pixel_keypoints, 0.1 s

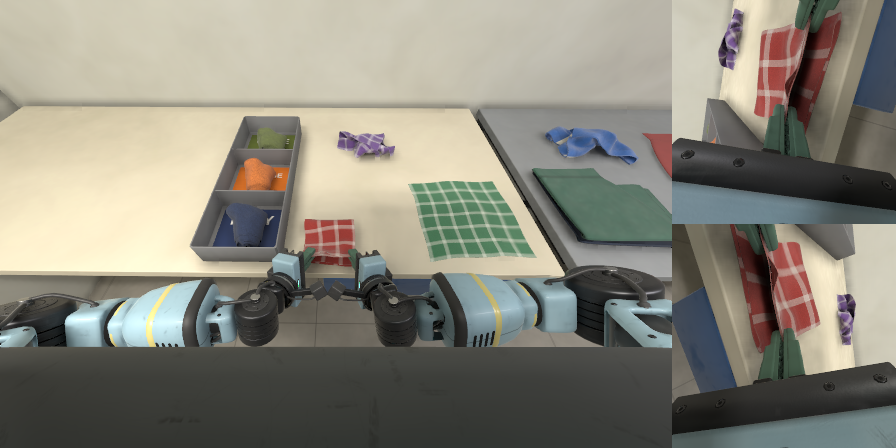R 42 76 594, -28 -41 87, 0 -90 -43, 2. L -63 72 594, 34 -41 85, 0 90 44, 2. Base. Head 0 54. Camera 1350, 0 -59 -81

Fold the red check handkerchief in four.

R537593500516550498516542503 L448590505473548500473540505 B500500500
